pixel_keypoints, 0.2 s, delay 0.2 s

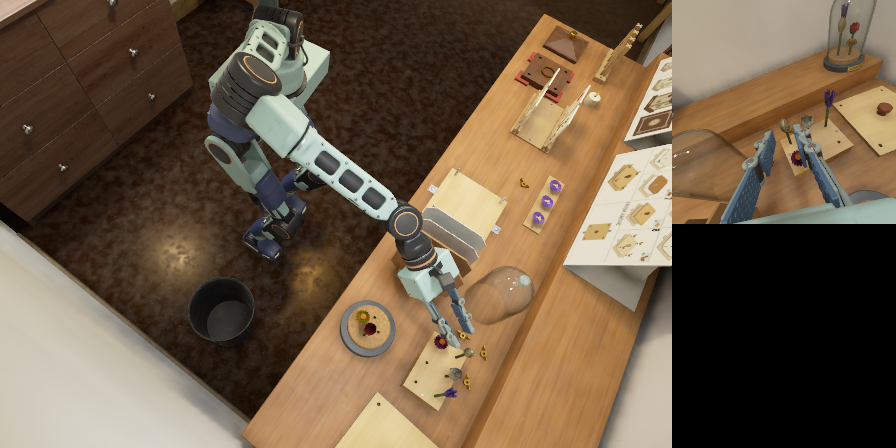R 253 221 864, 48 82 32, -74 57 -36, 32. Base. Camera 991, 11 -42 -90

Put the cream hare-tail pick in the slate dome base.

R601604511
